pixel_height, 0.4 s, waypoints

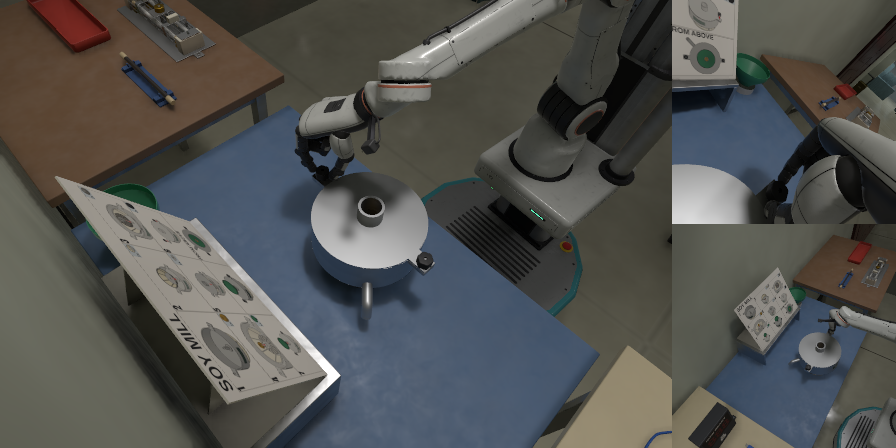R -2 727 637, 0 100 0, -93 0 37, 15, tips 23 41 176, 21 91 178, 10 64 99, -14 58 88, -31 57 79. Base. Camera 888, 3 83 56, 100 -4 0

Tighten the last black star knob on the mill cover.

R322168162500500500496t479505500i519496500m500500499r500500499l500500500 B500500500
